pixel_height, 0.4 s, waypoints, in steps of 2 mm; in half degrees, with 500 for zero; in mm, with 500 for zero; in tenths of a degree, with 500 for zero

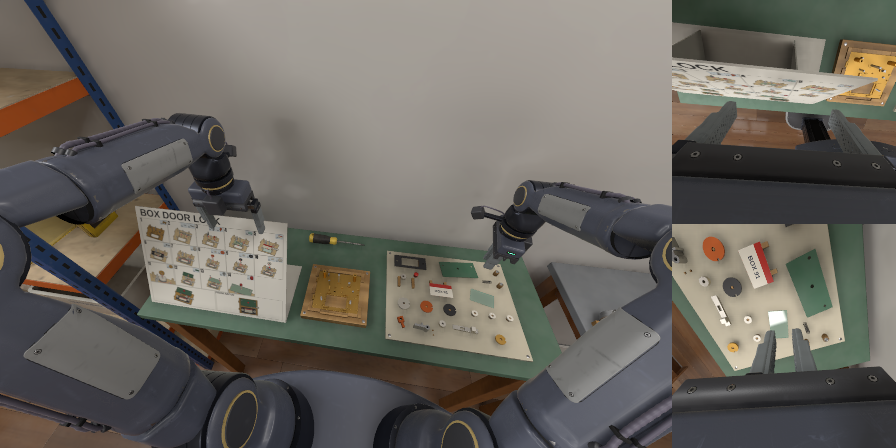R 411 564 376, 0 100 0, 38 1 93, 19. L -234 436 391, 0 100 0, 99 0 -14, 110. Base. Camera 1588, 0 74 67, 100 0 0

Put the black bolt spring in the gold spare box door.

R494272466501462499500 L235224576 B500500500
